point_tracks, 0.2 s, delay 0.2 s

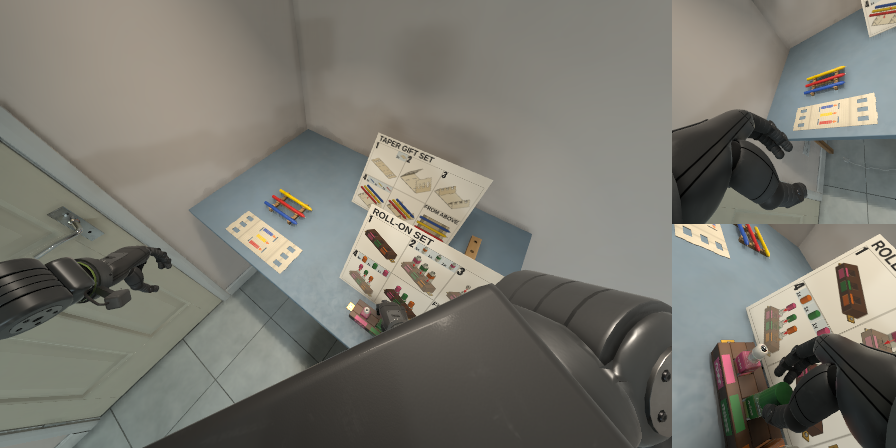R 130 269 623, 1 57 82, -4 -82 57, 31, tips 13 18 104, 21 62 106, 5 61 105, -8 34 51, -18 34 46. L -365 107 461, 0 58 82, 5 82 -58, 36, tips 13 -15 104, 20 -63 105, 6 -63 105, -8 -34 55, -18 -32 50. Base. Camera 759, 0 -58 -82
0: (390.2, 308.8, 0.524)
1: (383.3, 330.0, 0.608)
2: (380.4, 310.3, 0.637)
3: (0.013, 0.018, 0.104)
4: (0.021, 0.062, 0.106)
5: (0.005, 0.061, 0.105)
6: (-0.008, 0.034, 0.051)
7: (-0.018, 0.034, 0.046)
10: (109.8, 246.3, 0.363)
11: (152.0, 288.3, 0.445)
12: (163.0, 262.5, 0.477)
13: (0.013, -0.015, 0.104)
14: (0.020, -0.063, 0.105)
15: (0.006, -0.063, 0.105)
16: (-0.008, -0.034, 0.055)
17: (-0.018, -0.032, 0.050)
base: (0.000, 0.000, 0.000)

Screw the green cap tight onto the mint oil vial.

0: (390.3, 308.7, 0.524)
1: (390.4, 325.7, 0.614)
2: (373.3, 315.1, 0.630)
3: (0.012, 0.017, 0.104)
4: (0.020, 0.062, 0.106)
5: (0.005, 0.062, 0.106)
6: (-0.008, 0.033, 0.054)
7: (-0.018, 0.034, 0.049)
10: (110.1, 246.0, 0.364)
11: (152.2, 288.0, 0.446)
12: (163.1, 262.3, 0.478)
17: (-0.017, -0.032, 0.050)
